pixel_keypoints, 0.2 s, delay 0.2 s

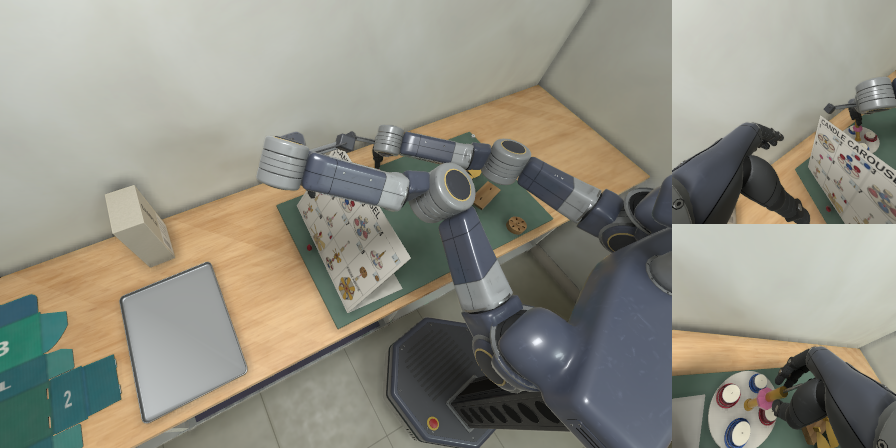R 135 -204 1080, -3 51 86, 20 -84 51, 18, tips 13 29 124, 24 63 125, 5 61 125, -10 43 56, -22 42 51. L -67 -117 723, 13 37 92, 27 88 -39, 96, tips 15 12 123, 21 -106 124, 4 -106 125, -13 -107 122, -28 -104 102. Base. Camera 981, 4 -51 -86

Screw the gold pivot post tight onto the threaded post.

R546364501541414498539397503t501501500i500501500m501503500r500497508l500498505 L454368500475452500462387500 B500500500
